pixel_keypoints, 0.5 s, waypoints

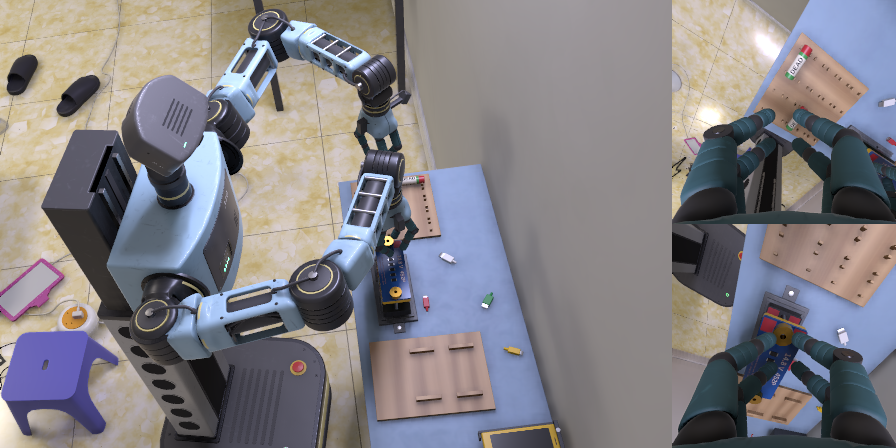R 118 39 1589, 12 65 75, 88 -41 21, 15, tips 19 -15 131, 19 16 131, -19 15 131, -19 -15 131. L 96 -162 1693, 9 60 79, 61 59 -52, 17, tips 19 17 131, 19 -17 131, -19 -17 130, -19 17 131. Base. Camera 1411, -9 -60 -80

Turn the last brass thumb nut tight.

R550470500549531501558525499t500513496i500483494m500483494r500517494 L539332500546396501538385499t500500500i500499500m500501500r500499500 B500500500
